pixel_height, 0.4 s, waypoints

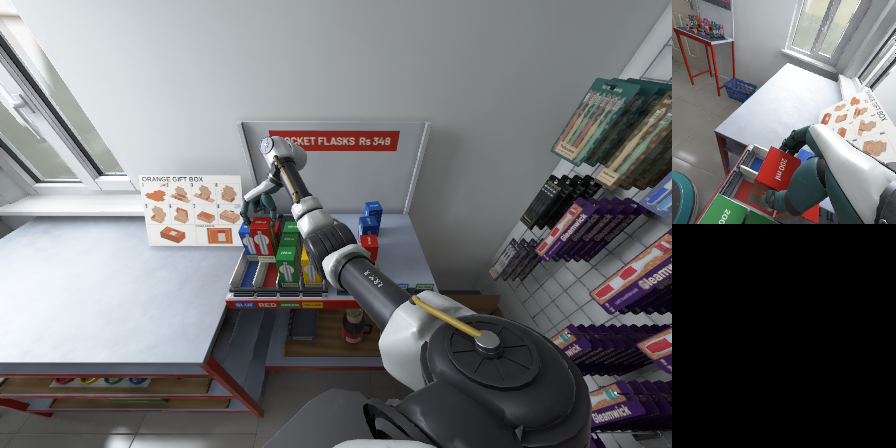R -229 446 522, 0 94 -34, -100 0 0, 51, tips 15 12 125, 24 78 125, 7 77 126, -10 42 56, -22 42 50. Base. Head -40 40. Camera 674, 0 65 76, 100 0 0

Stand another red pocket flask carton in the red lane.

R261227209500500500485t501513499i500495500m500493499r500500500l501500501 B500500500 E501500
